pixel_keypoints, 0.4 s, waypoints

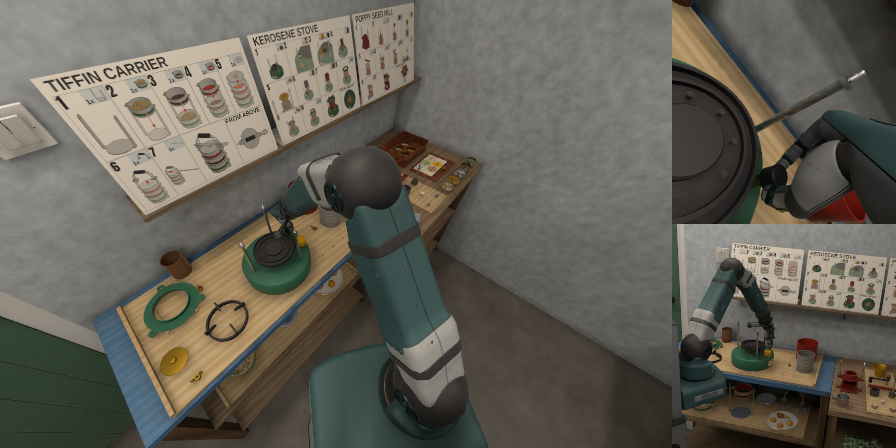R -174 9 859, 13 55 83, -73 -51 45, 10, tips 15 29 124, 15 63 125, 6 45 63. Base. Camera 773, 0 -66 -75

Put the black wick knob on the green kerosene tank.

R440472500454507497447498503t500492500i500508500m500499501 B500500500
